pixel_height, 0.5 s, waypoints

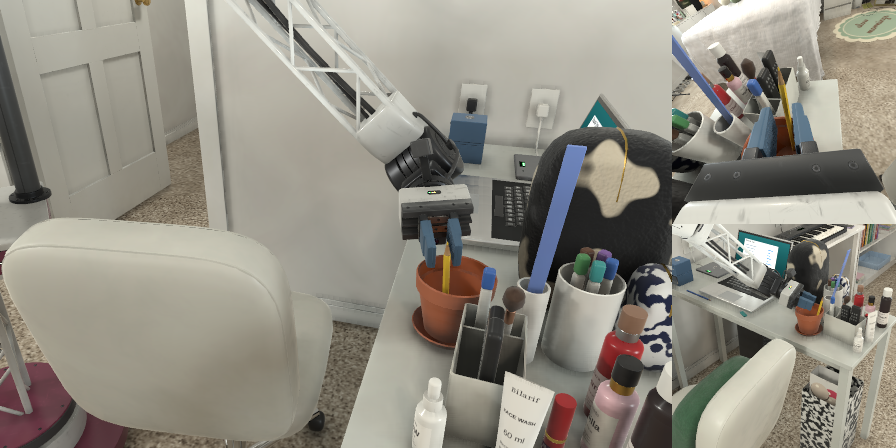R 144 333 580, 1 26 -97, -100 10 2, 22. Camera 468, 1 45 89, 100 -1 0

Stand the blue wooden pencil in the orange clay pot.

R440204112569504493500
